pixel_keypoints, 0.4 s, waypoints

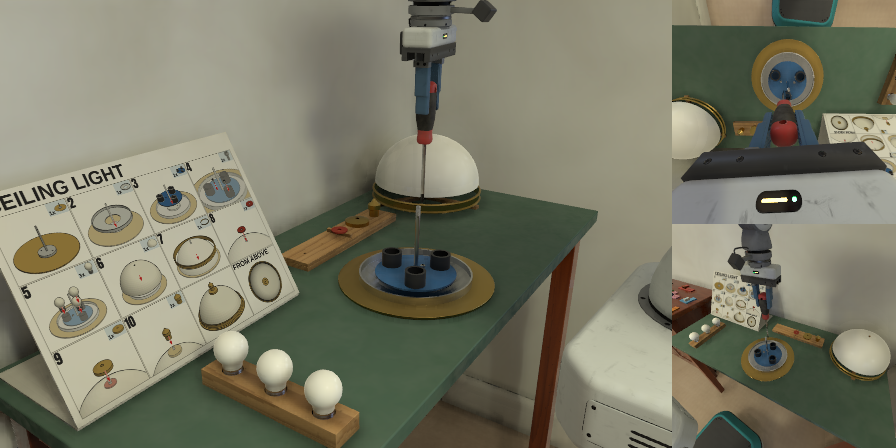R 147 -193 987, 1 93 37, -50 32 -80, 31. Base. Camera 497, -1 -93 -37

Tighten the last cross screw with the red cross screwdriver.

R589199487580313487590320490 B500500500
